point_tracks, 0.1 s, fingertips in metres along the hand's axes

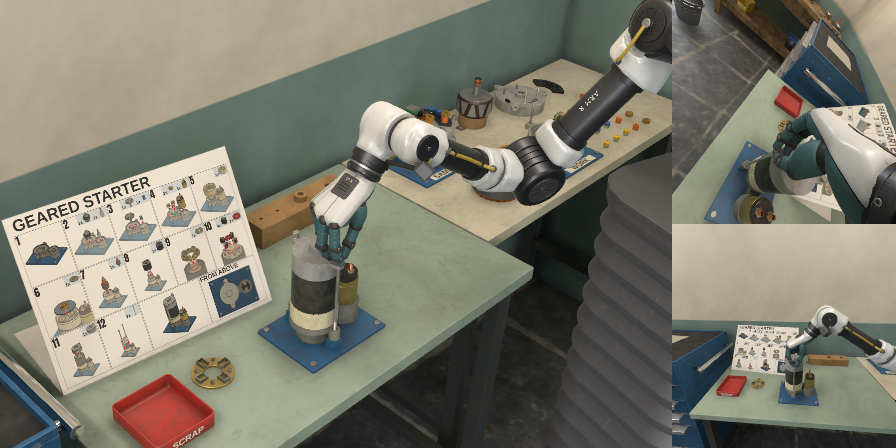R 7 50 1548, -6 83 56, -72 35 -60, 0, tips 15 39 124, 25 56 125, 6 53 125, -10 41 57, -22 41 52. Base. Camera 1107, 5 -83 -56
0: (343.8, 191.8, 1.481)
1: (343.7, 251.2, 1.554)
2: (334.9, 255.8, 1.542)
3 thumb: (0.015, 0.039, 0.124)
4 index: (0.025, 0.056, 0.125)
5 middle: (0.006, 0.053, 0.125)
6 ring: (-0.010, 0.041, 0.057)
7 little: (-0.022, 0.041, 0.052)
base: (0.000, 0.000, 0.000)

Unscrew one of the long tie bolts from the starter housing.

0: (342.7, 191.2, 1.482)
1: (340.4, 249.9, 1.557)
2: (336.7, 256.5, 1.541)
3 thumb: (0.016, 0.054, 0.119)
4 index: (0.022, 0.048, 0.122)
5 middle: (0.006, 0.047, 0.122)
6 ring: (-0.010, 0.042, 0.057)
7 little: (-0.021, 0.041, 0.052)
